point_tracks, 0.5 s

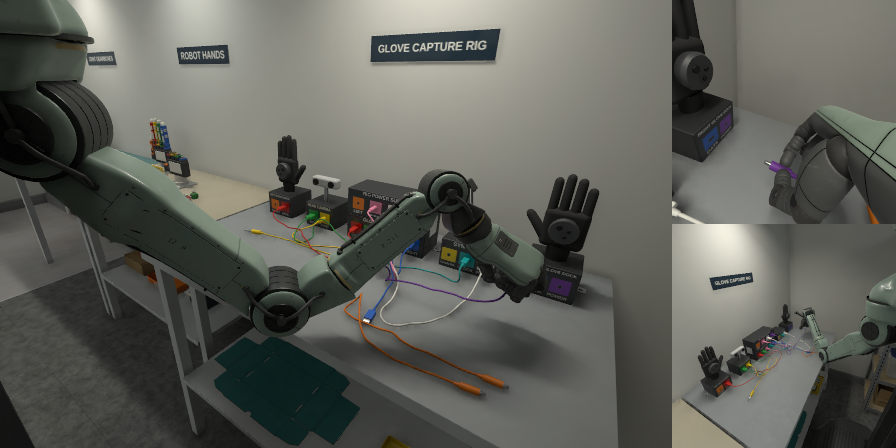R 343 129 679, 23 73 65, 79 25 -56, 0, tips 23 42 129, 25 66 132, 8 54 75, -13 52 67. Base. Camera 467, 1 -92 -40
0: (515.7, 246.8, 0.601)
1: (503.3, 286.4, 0.684)
2: (514.2, 290.1, 0.673)
3: (0.023, 0.042, 0.129)
4: (0.025, 0.066, 0.132)
5: (0.008, 0.054, 0.075)
6: (-0.013, 0.052, 0.067)
base: (0.000, 0.000, 0.000)

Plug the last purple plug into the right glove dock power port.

0: (560.1, 254.1, 0.625)
1: (543.8, 291.4, 0.709)
2: (555.1, 295.0, 0.697)
3: (0.025, 0.060, 0.120)
4: (0.028, 0.049, 0.120)
5: (0.008, 0.054, 0.076)
6: (-0.013, 0.051, 0.067)
